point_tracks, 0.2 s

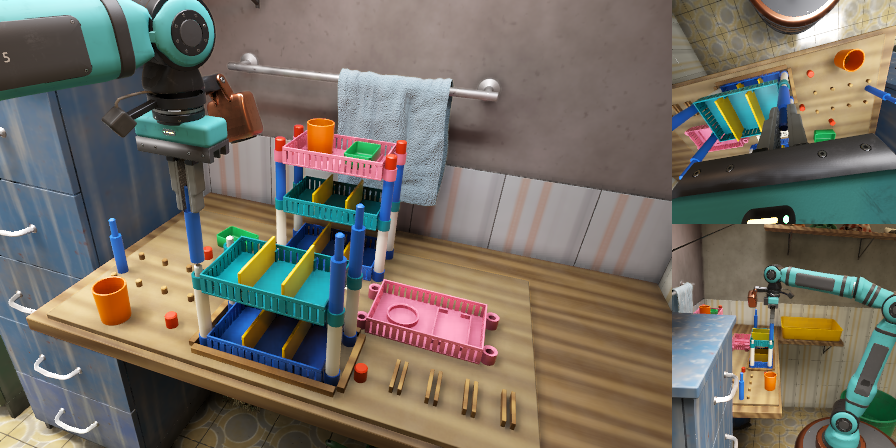R -205 -32 623, -4 87 48, -94 -20 27, 11. Camera 563, 5 -88 -48
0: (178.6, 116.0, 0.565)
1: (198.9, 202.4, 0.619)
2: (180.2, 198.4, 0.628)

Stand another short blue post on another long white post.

0: (179.7, 125.3, 0.571)
1: (196.4, 209.4, 0.627)
2: (184.4, 206.7, 0.632)
